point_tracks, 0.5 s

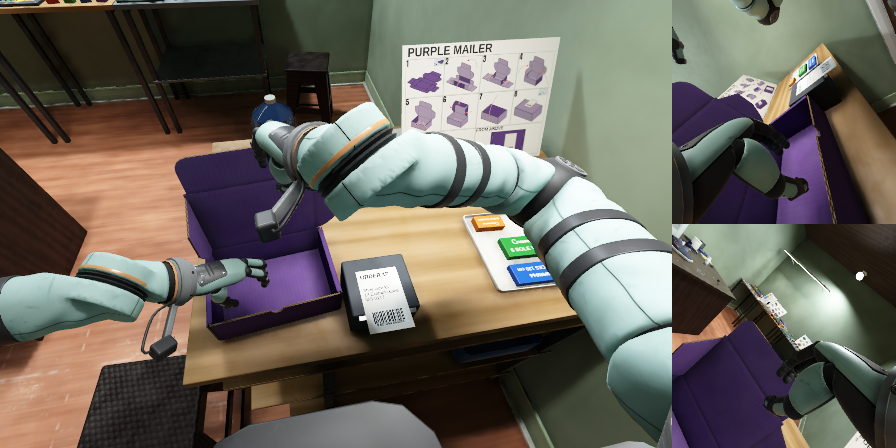R -84 -69 410, -23 31 92, -52 -84 15, 28, tips 13 19 104, 17 60 105, 3 60 105. L -149 115 515, 16 51 85, -77 60 -22, 44, tips 13 -11 104, 18 -68 105, 3 -68 105. Base. Head -10 46. Camera 1387, 2 -62 -78
0: (277.0, 116.0, 0.299)
1: (281.3, 186.9, 0.406)
2: (264.0, 157.8, 0.414)
3: (0.013, 0.019, 0.104)
4: (0.017, 0.060, 0.105)
5: (0.003, 0.060, 0.105)
10: (211.8, 262.1, 0.414)
11: (231.2, 302.8, 0.508)
12: (262.7, 278.6, 0.522)
13: (0.013, -0.011, 0.104)
14: (0.018, -0.068, 0.105)
15: (0.003, -0.068, 0.105)
base: (0.000, 0.000, 0.000)
head: (-0.173, 0.802)

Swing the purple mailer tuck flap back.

0: (248.4, 91.3, 0.307)
1: (261.3, 151.9, 0.424)
2: (253.9, 117.4, 0.426)
3: (0.013, 0.018, 0.104)
4: (0.017, 0.061, 0.106)
5: (0.003, 0.061, 0.106)
10: (250.4, 279.8, 0.464)
11: (244.1, 301.5, 0.565)
12: (277.6, 290.2, 0.579)
